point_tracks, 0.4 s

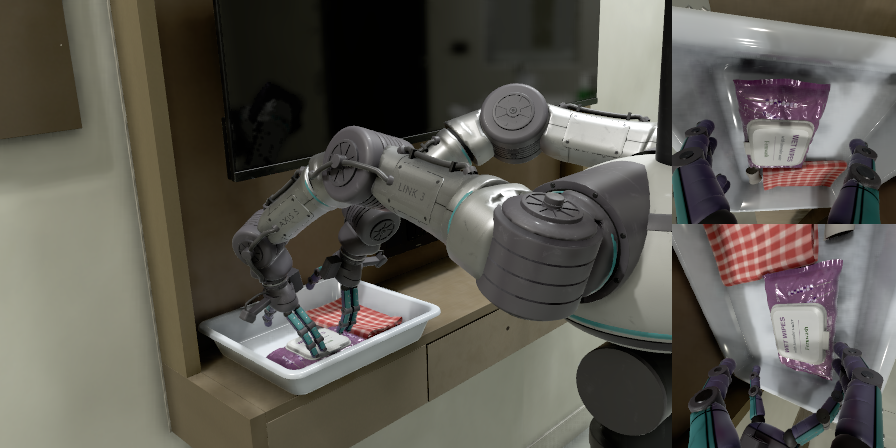R -12 120 1006, -34 77 54, 56 63 -54, 79, tips 0 -46 96, 8 45 97, -8 45 97. L -63 165 994, 21 85 49, -68 -24 70, 83, tips 0 58 91, 8 -57 91, -8 -57 91. Camera 1206, -6 -96 -27
0: (355.9, 243.2, 0.941)
1: (308.6, 281.6, 1.033)
2: (346.0, 328.3, 0.980)
3: (0.000, -0.046, 0.096)
4: (0.008, 0.045, 0.097)
5: (-0.008, 0.045, 0.097)
10: (270.8, 268.9, 0.935)
11: (270.1, 324.0, 1.029)
12: (315.1, 348.8, 0.958)
13: (0.000, 0.058, 0.091)
14: (0.008, -0.057, 0.091)
15: (-0.008, -0.057, 0.091)

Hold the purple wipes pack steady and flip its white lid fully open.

0: (356.0, 243.1, 0.941)
1: (308.8, 281.5, 1.033)
2: (346.1, 328.2, 0.980)
10: (270.7, 273.7, 0.935)
11: (269.5, 328.3, 1.030)
12: (314.7, 353.5, 0.958)
14: (0.008, -0.058, 0.092)
15: (-0.008, -0.058, 0.092)
